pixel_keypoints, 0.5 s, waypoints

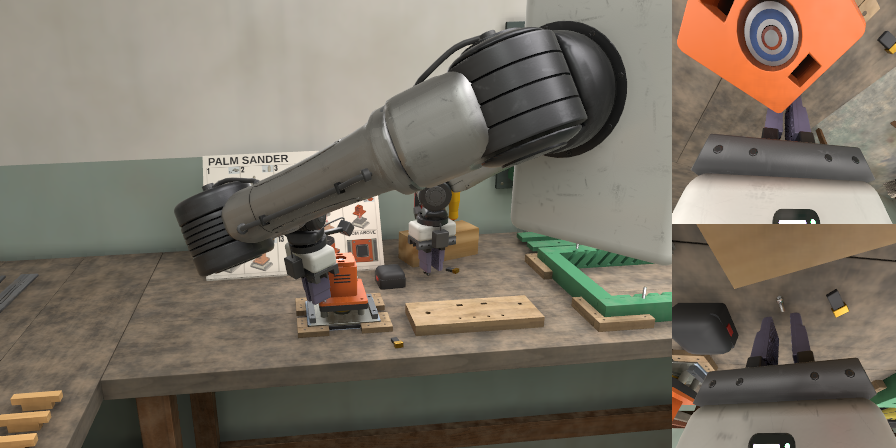R 218 92 1355, 2 95 33, 94 -13 32, 18. L -34 132 1120, 16 90 41, 58 25 -77, 8. Base. Camera 564, -2 -95 -32

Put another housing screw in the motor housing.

R595484500 L470524501484610504478604499 B500500500
